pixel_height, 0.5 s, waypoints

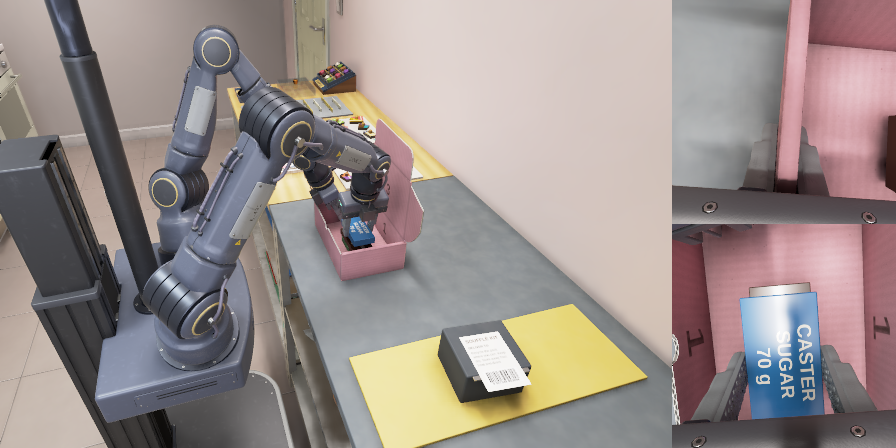R 56 639 913, -8 96 25, 95 0 30, 54. L 15 686 1048, 40 91 12, 29 0 -96, 10. Base. Camera 708, 0 56 83, 100 0 0

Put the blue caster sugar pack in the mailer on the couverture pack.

R357233052500501500498 L340217010501499496499 B500500500
